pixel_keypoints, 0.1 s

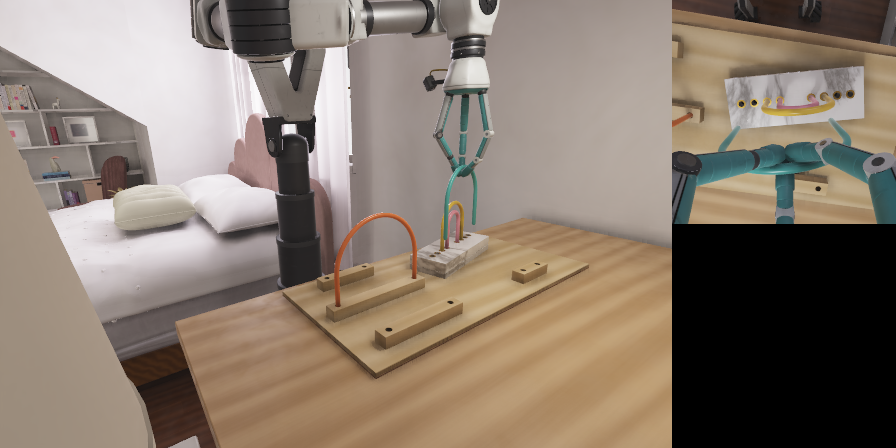R 249 -106 707, 4 96 28, 98 -9 17, 0, tips 0 -5 200, 6 3 200, -4 3 200. Camera 1135, -4 -96 -28

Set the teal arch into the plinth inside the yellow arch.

R621337539614428539622426539t500506498i493496497m507495497
